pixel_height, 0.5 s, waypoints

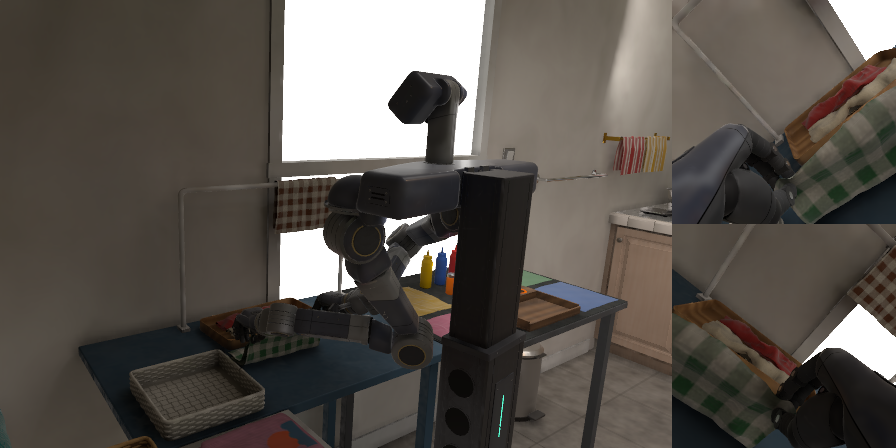R -23 620 1464, -31 89 34, -59 -46 66, 0, tips 16 45 122, 21 58 125, 4 57 124, -12 51 121, -28 55 109. L -197 619 1334, -25 89 39, 48 46 -75, 0, tips 16 -45 122, 21 -58 125, 4 -55 124, -13 -51 121, -28 -55 110. Base. Camera 706, 1 22 98, 100 -4 0

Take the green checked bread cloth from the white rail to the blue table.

R327338051507501505500t501512495i500490496m500497499r500500500l500500500 L260357052508500505501t501491496i499509497m500501500r500500500l500500500 B500500500
